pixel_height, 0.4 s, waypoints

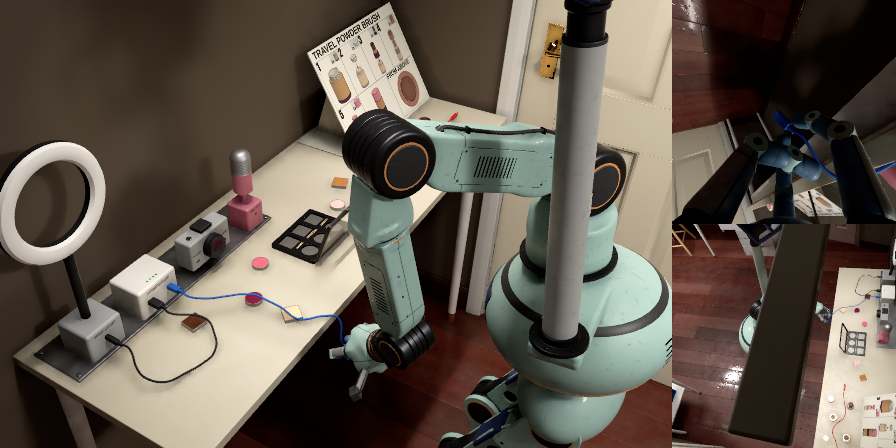R 27 1031 947, -35 75 57, -56 -65 52, 28, tips 0 28 102, 17 10 147, -16 9 147. Base. Camera 1084, 0 60 80, 100 0 0

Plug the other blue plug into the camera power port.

R348350049500500500499t500500500i500500500m500500500 B500500500
